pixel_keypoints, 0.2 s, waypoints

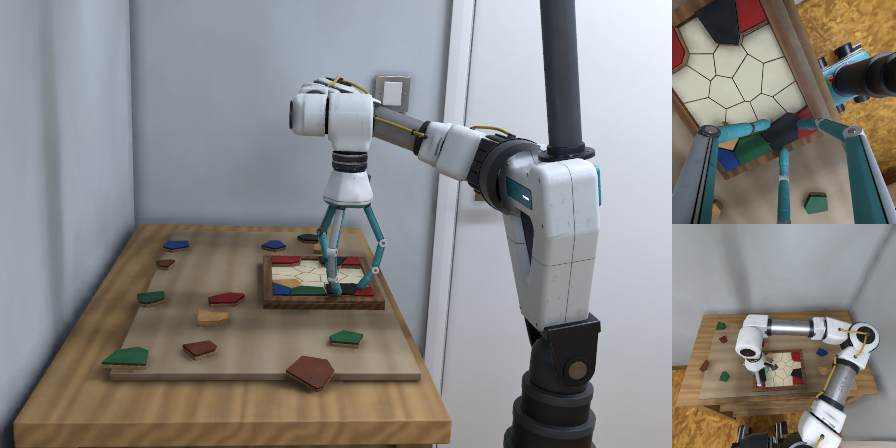R 14 104 1308, -4 97 26, 63 22 -74, 48, tips 0 -31 200, 26 14 200, -27 15 200. Base. Camera 476, 4 -97 -25

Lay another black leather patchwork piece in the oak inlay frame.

R510488500494578502521597498t500497500i504502500m498501500 B500501500
